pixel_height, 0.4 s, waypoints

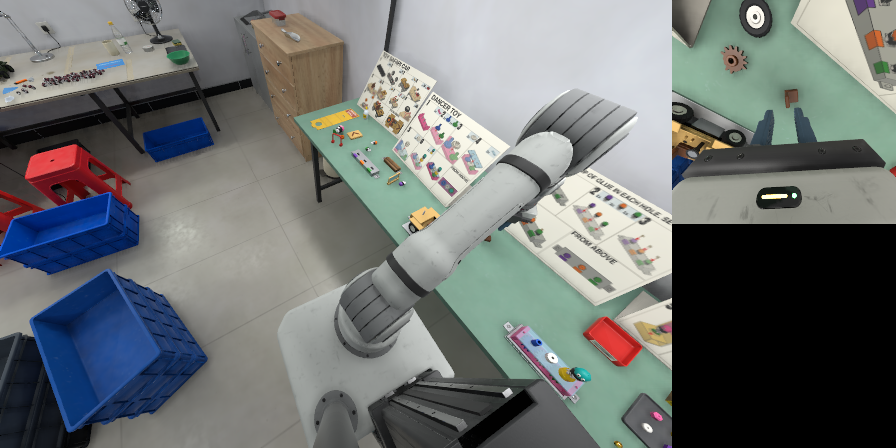R 570 667 446, 0 100 0, 93 0 -36, 29. Base. Camera 757, 0 83 56, 100 0 0

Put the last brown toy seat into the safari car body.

R487233030500498500500 B500500500
